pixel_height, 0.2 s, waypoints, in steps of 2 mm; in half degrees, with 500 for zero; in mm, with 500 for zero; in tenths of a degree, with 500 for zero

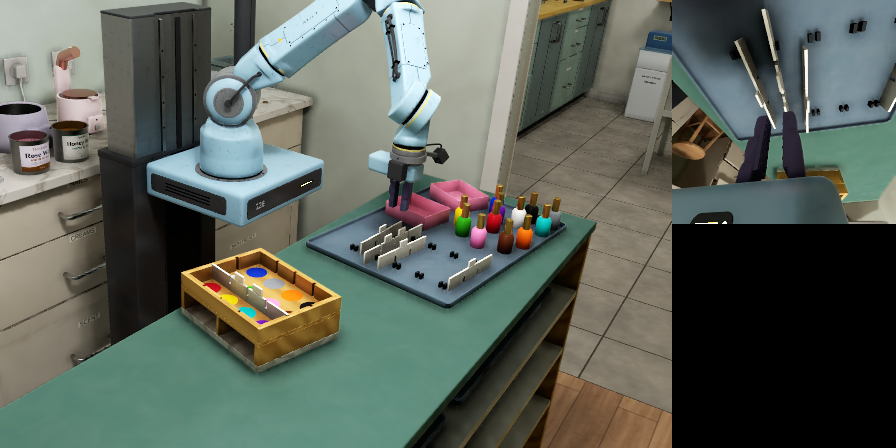R 169 540 1321, -1 100 -1, 79 0 -62, 15. Base. Camera 1524, 3 41 91, 100 -7 0

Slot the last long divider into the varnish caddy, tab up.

R404208485500502500500
